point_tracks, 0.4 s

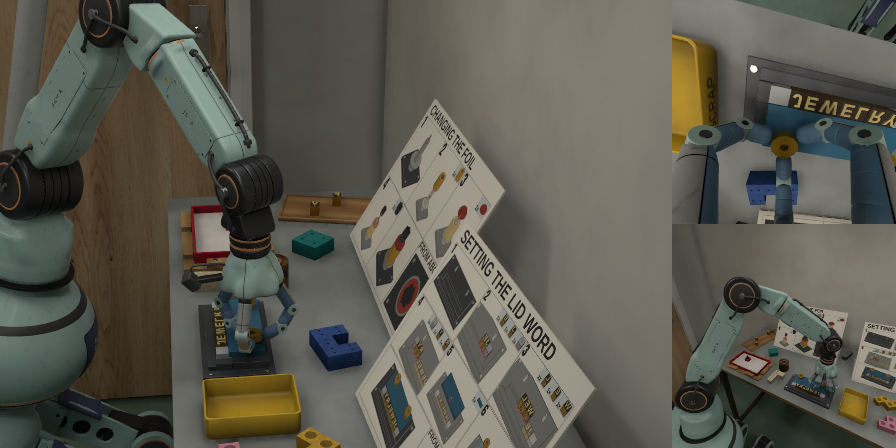R -124 173 1669, -1 91 42, 17 -42 89, 31, tips 0 -24 133, 21 12 132, -20 11 132. Base. Camera 901, 1 -91 -42
0: (250.1, 267.6, 1.618)
1: (247.9, 348.1, 1.646)
2: (255.9, 330.6, 1.692)
3: (0.000, -0.024, 0.133)
4: (0.021, 0.012, 0.132)
5: (-0.020, 0.011, 0.132)
base: (0.000, 0.000, 0.000)

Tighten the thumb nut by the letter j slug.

0: (249.4, 267.6, 1.618)
1: (247.3, 346.1, 1.651)
2: (255.2, 332.5, 1.687)
3: (0.000, -0.017, 0.133)
4: (0.017, 0.010, 0.132)
5: (-0.016, 0.009, 0.132)
